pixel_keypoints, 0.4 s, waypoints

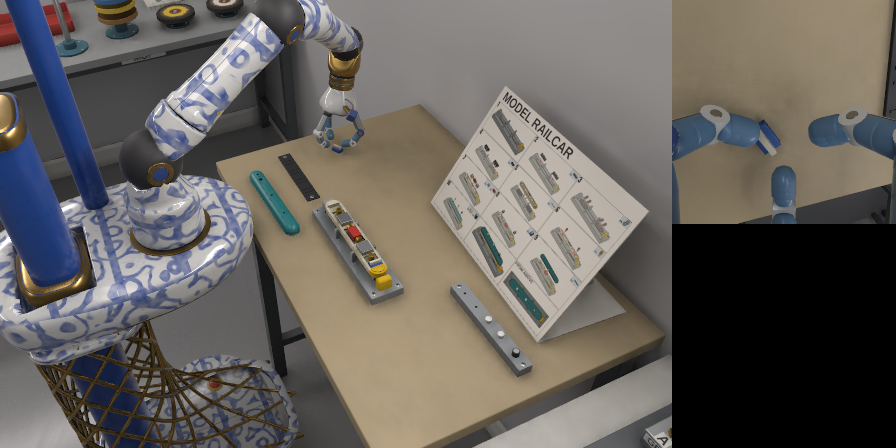R -6 -196 1589, -12 84 54, -97 -20 10, 36, tips 0 -27 133, 23 13 133, -22 13 132. Base. Camera 950, -3 -74 -67

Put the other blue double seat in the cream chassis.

R503322510509394509485386509t500499500i500501500m500500500
